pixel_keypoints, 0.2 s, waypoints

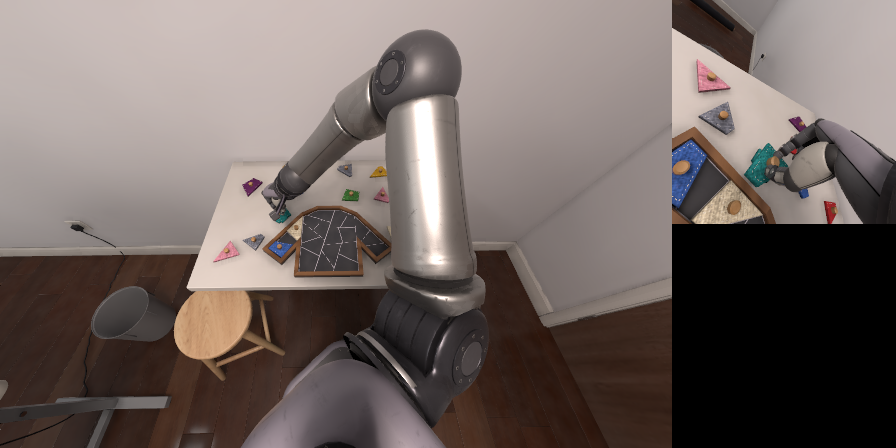R -169 -41 652, 0 56 83, -81 -49 33, 5, tips 13 25 104, 13 47 106, 6 37 56, -8 34 50. Base. Head -40 55. Camera 602, 0 -57 -82

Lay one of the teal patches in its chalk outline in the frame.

R481451461487494472480493461t500506498i501494498m500499501r500499500 B500500500 E501500
